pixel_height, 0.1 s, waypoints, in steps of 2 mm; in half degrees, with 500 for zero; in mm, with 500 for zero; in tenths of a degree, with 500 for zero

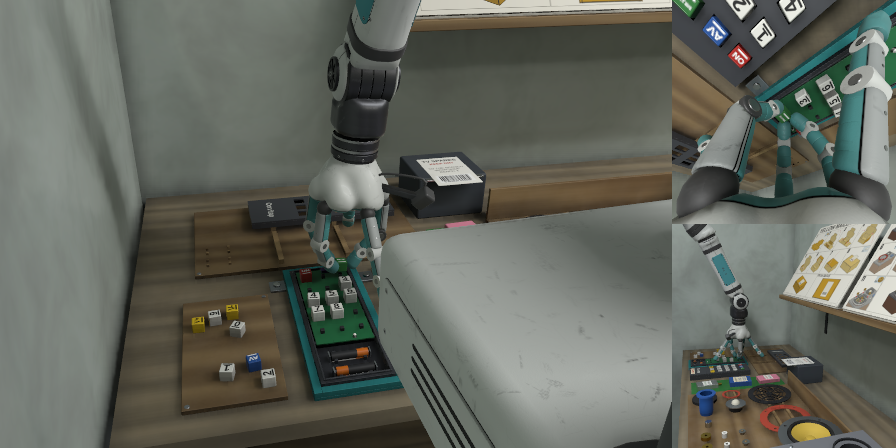R 7 425 721, -10 99 -2, -97 -10 -21, 15, tips 0 -15 147, 104 -33 137, 9 13 147, -10 13 147, -104 -34 137. Base. Camera 1289, 0 46 89, 100 0 0

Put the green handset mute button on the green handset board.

R341263429501500501485t500503499i503499497m498497499r501498499l497499497 B500500500
